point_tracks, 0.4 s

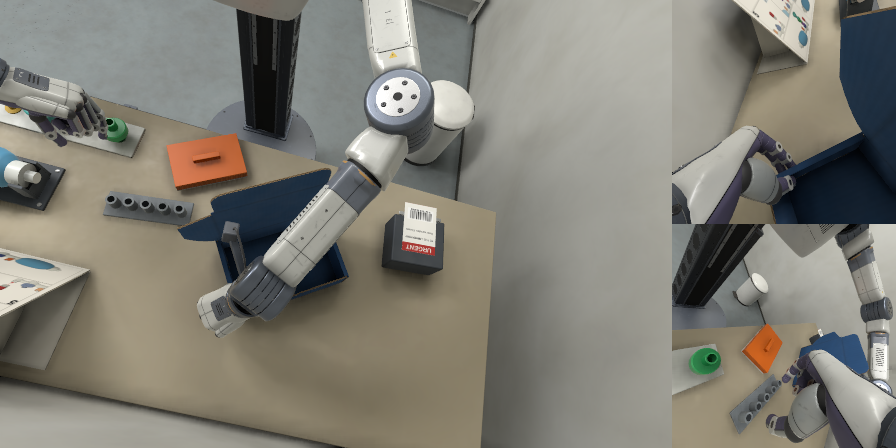R -449 -155 647, -8 59 81, 93 -24 27, 32, tips 15 14 124, 15 79 125, 6 44 75, -10 40 66, -22 39 59. L -202 146 716, 2 13 99, 91 -41 4, 5, tips 15 -35 125, 24 -54 126, 6 -56 125, -10 -43 56, -22 -42 51. Camera 1612, 18 -31 -93
0: (41.9, 72.6, 0.550)
1: (63.6, 137.7, 0.640)
2: (96.6, 132.5, 0.654)
3: (0.015, 0.014, 0.124)
4: (0.015, 0.079, 0.125)
5: (0.006, 0.044, 0.075)
6: (-0.010, 0.040, 0.066)
7: (-0.022, 0.039, 0.059)
10: (209.8, 303.4, 0.597)
11: (237.4, 295.3, 0.716)
12: (225.7, 300.6, 0.715)
13: (0.015, -0.035, 0.125)
14: (0.024, -0.054, 0.126)
15: (0.006, -0.056, 0.125)
16: (-0.010, -0.043, 0.056)
17: (-0.022, -0.042, 0.051)

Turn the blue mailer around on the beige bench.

0: (42.0, 72.6, 0.550)
1: (63.5, 137.7, 0.640)
2: (96.8, 132.5, 0.654)
6: (-0.010, 0.040, 0.065)
7: (-0.021, 0.039, 0.059)
10: (221.6, 323.8, 0.590)
11: (241.6, 308.5, 0.711)
12: (233.7, 315.6, 0.709)
13: (0.020, -0.063, 0.113)
14: (0.021, -0.040, 0.121)
15: (0.005, -0.045, 0.120)
16: (-0.010, -0.043, 0.055)
17: (-0.021, -0.041, 0.052)
